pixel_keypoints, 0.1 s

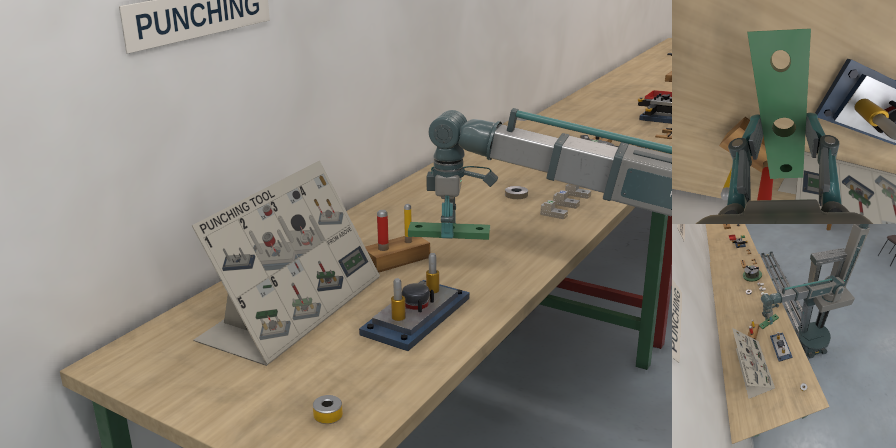R 253 7 1771, 6 92 39, -22 39 -89, 48. Base. Camera 1686, -6 -92 -39

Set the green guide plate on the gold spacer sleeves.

R606426481605495479607511483
